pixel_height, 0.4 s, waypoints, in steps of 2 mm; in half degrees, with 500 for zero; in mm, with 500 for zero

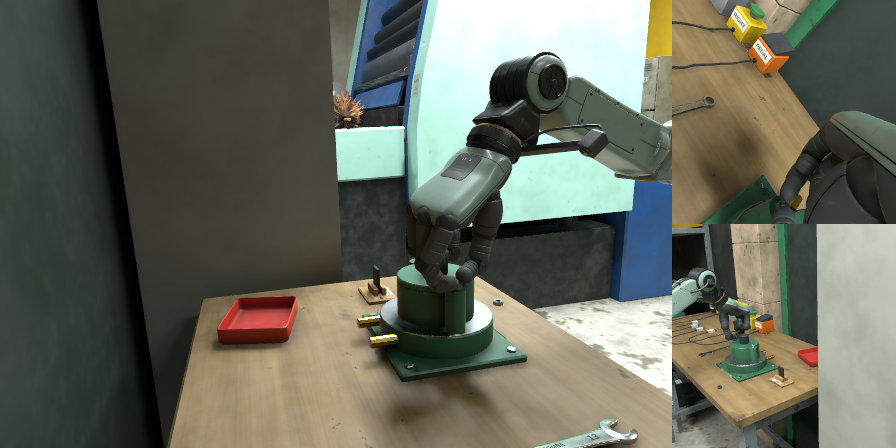R 129 196 514, -6 99 9, -84 0 -55, 0, tips 22 42 128, 24 69 130, 8 53 80, -13 49 71. Camera 1110, -1 21 98, 100 5 0

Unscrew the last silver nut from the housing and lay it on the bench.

R452288457500455499500t501504499i501497499m500500497r500501498
